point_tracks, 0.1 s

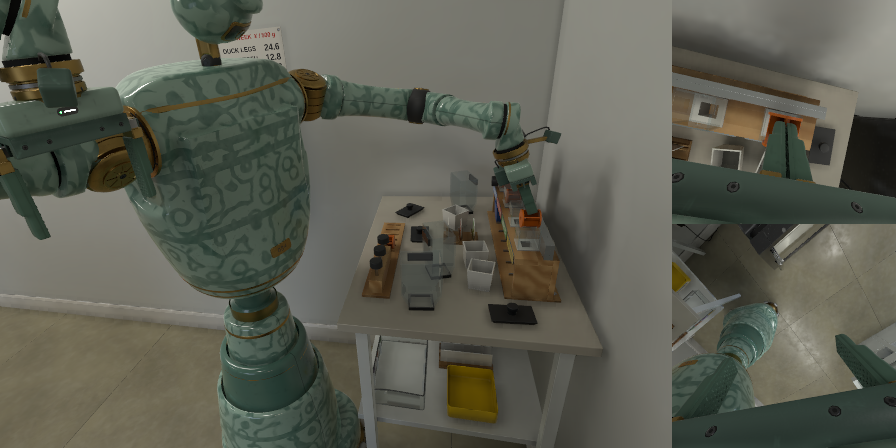R -273 -22 448, 10 89 45, -61 41 -68, 110. L 432 -37 869, 45 84 31, -24 45 -86, 1. Base. Camera 610, -10 -89 -45
0: (51.9, 95.4, 0.394)
1: (149.1, 184.2, 0.493)
2: (32.1, 227.8, 0.404)
10: (513.0, 158.4, 0.832)
11: (530.6, 208.4, 0.860)
12: (528.8, 204.5, 0.878)
base: (0.000, 0.000, 0.000)

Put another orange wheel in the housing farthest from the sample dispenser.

0: (51.8, 95.4, 0.394)
1: (149.0, 184.2, 0.493)
2: (31.9, 227.8, 0.404)
10: (512.5, 160.8, 0.835)
11: (530.1, 210.5, 0.864)
12: (528.4, 206.6, 0.881)
